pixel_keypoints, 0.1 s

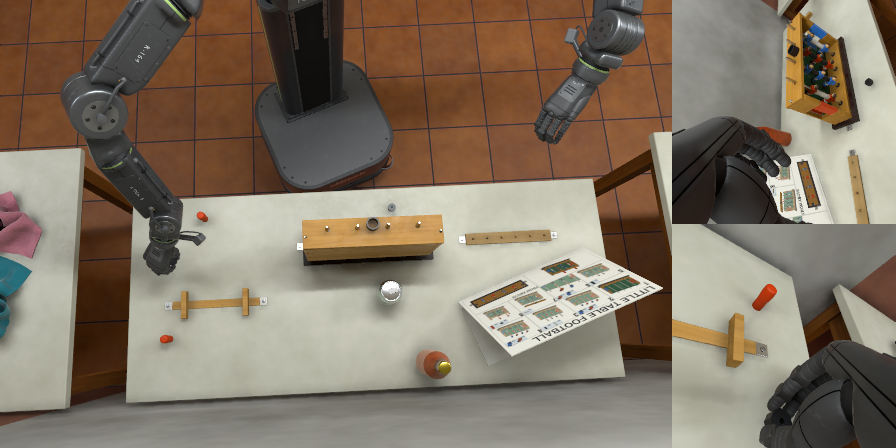R -406 97 1243, 1 16 99, -53 84 -13, 12, tips 12 25 104, 18 48 106, 3 51 105, -11 44 102, -23 45 92. L 445 -203 1020, 21 46 86, 78 -61 13, 50, tips 13 -8 105, 18 -71 105, 3 -71 105, -11 -71 102, -23 -73 92. Base. Camera 1946, 0 -21 -98

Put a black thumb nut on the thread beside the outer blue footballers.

R337552475354550477351561478t502515496i499491497m500495498r500500500l500500500 L725289500728335500701366499t500501500i500500500m501500500l500500500 B500500500
